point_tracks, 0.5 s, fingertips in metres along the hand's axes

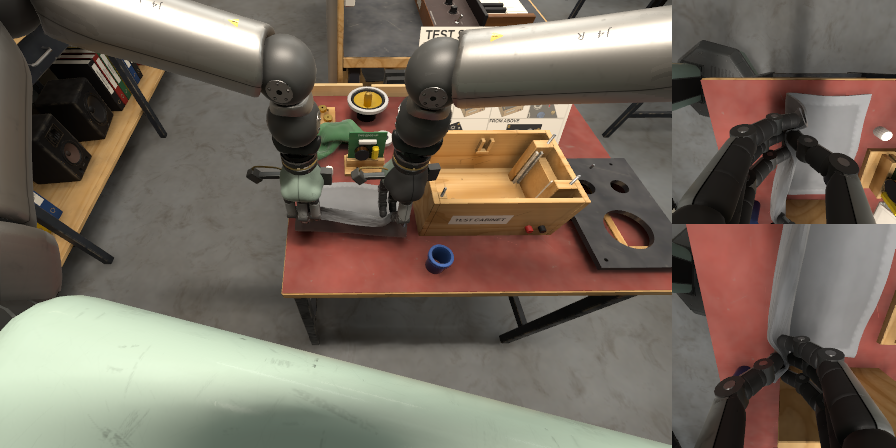R 123 -26 614, 0 52 85, -12 -84 52, 3, tips 0 -9 145, 23 2 146, 0 11 147, -23 2 146. L -61 -25 617, 0 53 85, 7 -84 53, 1, tips 0 12 144, 23 7 142, 0 -6 147, -23 3 145. Base. Camera 1404, 0 -53 -85
0: (405.4, 172.2, 0.512)
1: (394.9, 215.3, 0.608)
2: (392.4, 206.3, 0.620)
3 thumb: (0.000, -0.009, 0.145)
4 index: (0.023, 0.002, 0.146)
5 middle: (0.000, 0.011, 0.147)
6 ring: (-0.023, 0.002, 0.146)
10: (300.7, 172.5, 0.515)
11: (306.7, 207.0, 0.623)
12: (305.5, 215.2, 0.611)
13 thumb: (0.000, 0.012, 0.144)
14 index: (0.023, 0.007, 0.142)
15 middle: (0.000, -0.006, 0.147)
16 ring: (-0.023, 0.003, 0.145)
base: (0.000, 0.000, 0.000)

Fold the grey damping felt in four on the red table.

0: (402.4, 158.0, 0.540)
1: (392.4, 201.1, 0.637)
2: (390.8, 193.7, 0.647)
3 thumb: (0.000, 0.011, 0.134)
4 index: (0.023, -0.008, 0.141)
5 middle: (0.000, -0.004, 0.141)
6 ring: (-0.023, -0.007, 0.142)
10: (302.5, 158.7, 0.544)
11: (307.8, 194.1, 0.651)
12: (306.8, 201.4, 0.640)
13 thumb: (0.000, -0.005, 0.135)
14 index: (0.023, 0.008, 0.142)
15 middle: (0.000, 0.008, 0.141)
16 ring: (-0.023, 0.010, 0.141)
base: (0.000, 0.000, -0.001)
